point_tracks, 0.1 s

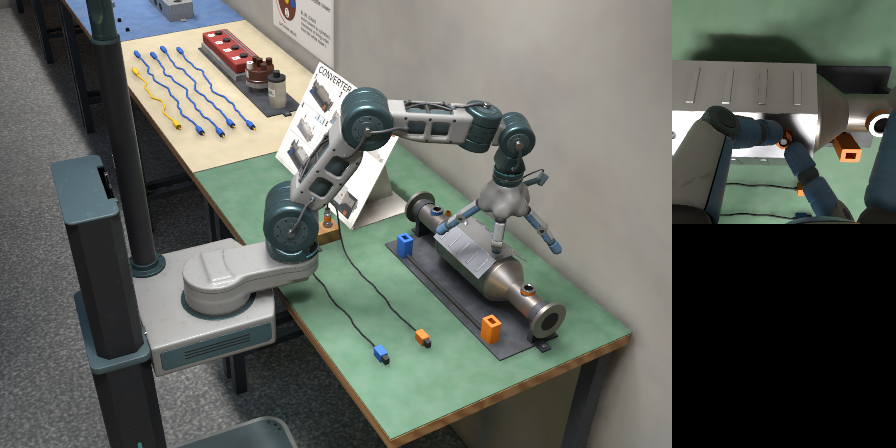R 342 42 1636, 0 82 57, -28 55 -79, 10, tips 0 -15 153, 120 0 141, 0 14 153, -121 0 141. Base. Camera 1118, 0 -82 -57
0: (503.7, 195.4, 1.567)
1: (497.1, 239.0, 1.648)
2: (495.6, 247.0, 1.624)
3: (0.000, -0.015, 0.153)
4: (0.120, 0.000, 0.141)
5: (0.000, 0.014, 0.153)
6: (-0.121, 0.000, 0.141)
base: (0.000, 0.000, 0.000)

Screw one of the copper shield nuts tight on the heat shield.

0: (503.6, 194.9, 1.568)
1: (497.6, 236.3, 1.655)
2: (495.2, 248.7, 1.618)
3: (0.000, -0.024, 0.158)
4: (0.124, 0.000, 0.138)
5: (0.000, 0.024, 0.158)
6: (-0.124, 0.000, 0.138)
